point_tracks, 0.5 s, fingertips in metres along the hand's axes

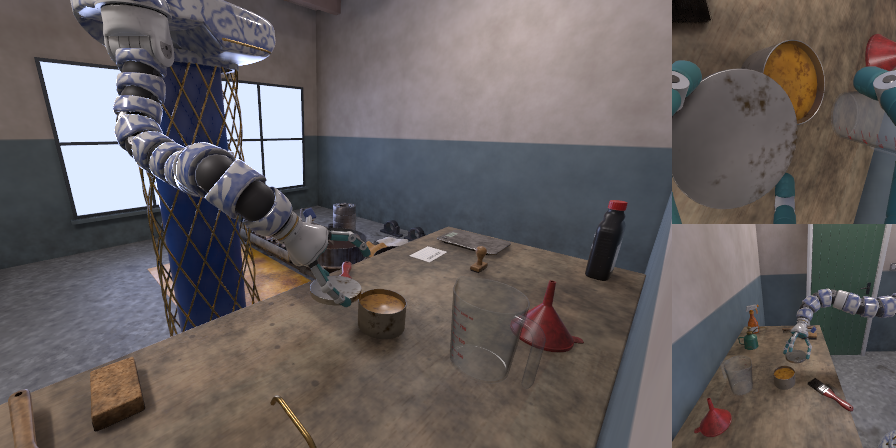R 18 104 651, 67 60 45, 63 -13 -76, 118, tips 0 -70 147, 53 31 148, -60 36 147. Camera 419, 1 -96 -29
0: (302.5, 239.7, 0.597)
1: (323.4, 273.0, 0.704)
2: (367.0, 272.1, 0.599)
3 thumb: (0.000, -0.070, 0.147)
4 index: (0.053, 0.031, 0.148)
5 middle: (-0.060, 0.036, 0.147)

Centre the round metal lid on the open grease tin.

0: (323.0, 237.8, 0.612)
1: (343.7, 272.7, 0.709)
2: (383.8, 268.9, 0.615)
3 thumb: (0.000, -0.065, 0.148)
5 middle: (-0.055, 0.029, 0.148)
